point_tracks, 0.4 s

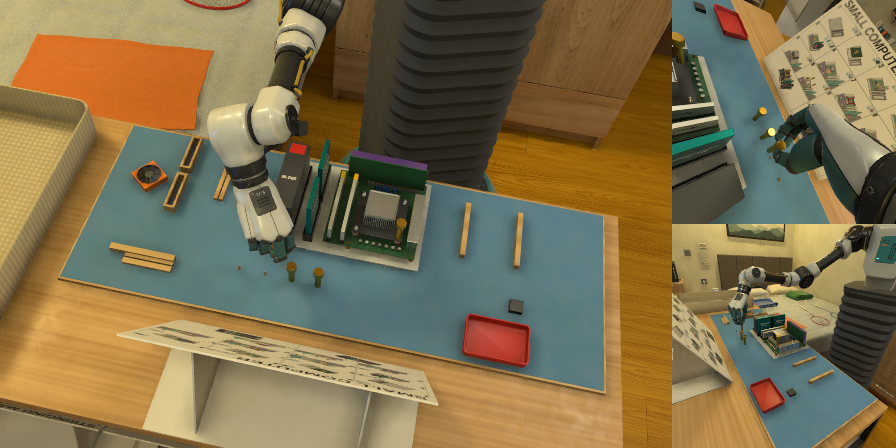R -103 35 1196, -5 55 83, 47 75 -47, 11, tips 15 33 124, 24 60 126, 6 59 125, -10 42 59, -22 40 53. Base. Camera 1113, 5 -55 -83
0: (273.2, 203.2, 1.096)
1: (270.8, 236.9, 1.203)
2: (278.6, 250.8, 1.189)
3: (0.015, 0.033, 0.124)
4: (0.024, 0.060, 0.126)
5: (0.006, 0.059, 0.125)
6: (-0.010, 0.042, 0.059)
7: (-0.022, 0.040, 0.053)
base: (0.000, 0.000, 0.000)

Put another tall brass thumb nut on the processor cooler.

0: (295.1, 188.1, 1.090)
1: (290.6, 226.5, 1.194)
2: (298.8, 233.7, 1.187)
3: (0.015, 0.039, 0.123)
4: (0.023, 0.058, 0.124)
5: (0.006, 0.055, 0.124)
6: (-0.010, 0.043, 0.057)
7: (-0.021, 0.041, 0.052)
